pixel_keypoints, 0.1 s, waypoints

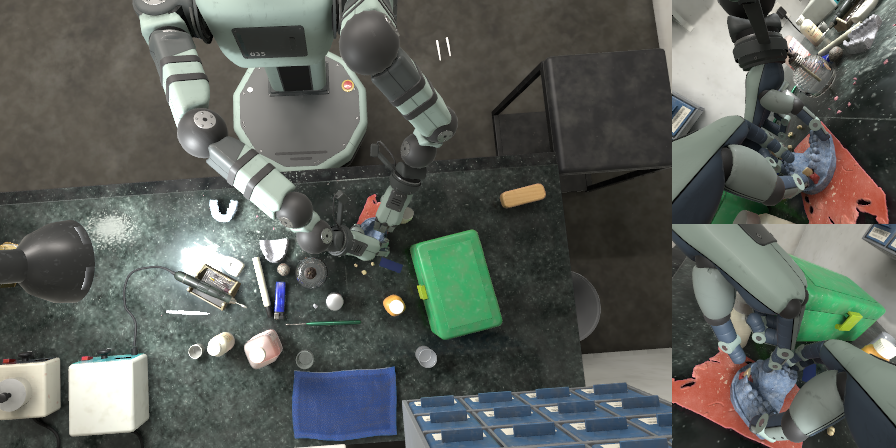R 80 25 1013, 19 -23 95, 84 54 -4, 56, tips 12 7 104, 20 74 106, 6 79 105, -9 36 46. L 101 -7 994, -10 34 93, 36 -87 35, 8, tips 13 -25 105, 13 -54 105, 5 -36 63, -9 -34 56. Camera 1036, -1 -10 -100

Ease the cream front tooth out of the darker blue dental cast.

R526536502522503502545525502t502525496i499488499m500485498r500500500 L554464500545488498542500501t500499500i500500500m500500500r500500499
